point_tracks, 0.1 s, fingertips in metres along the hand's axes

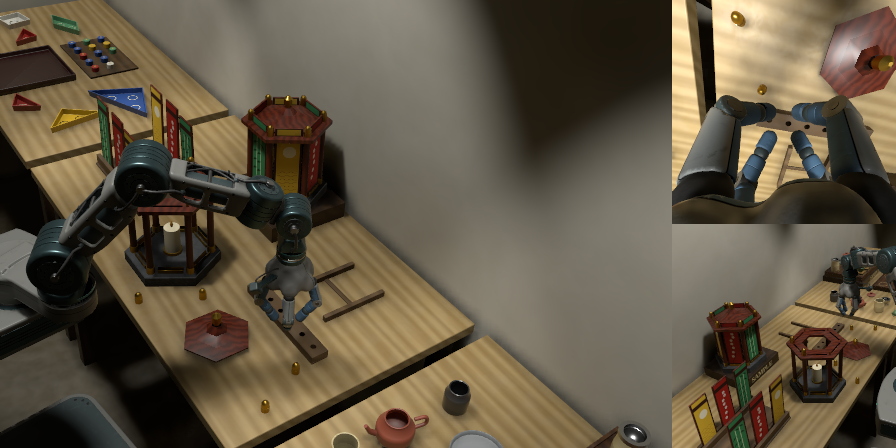R -104 192 1618, -9 79 61, -5 -61 79, 34, tips 0 -27 157, 26 0 157, 0 26 157, -26 0 157. Base. Camera 1269, 8 -80 -60
0: (289.0, 270.9, 1.546)
1: (286.2, 322.4, 1.597)
2: (286.3, 304.6, 1.640)
3 thumb: (0.000, -0.027, 0.157)
4 index: (0.026, 0.000, 0.157)
5 middle: (0.000, 0.026, 0.157)
6 ring: (-0.026, 0.000, 0.157)
base: (0.000, 0.000, 0.000)

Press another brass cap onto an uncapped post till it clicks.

0: (296.2, 294.7, 1.550)
1: (293.6, 345.5, 1.601)
2: (293.5, 327.1, 1.644)
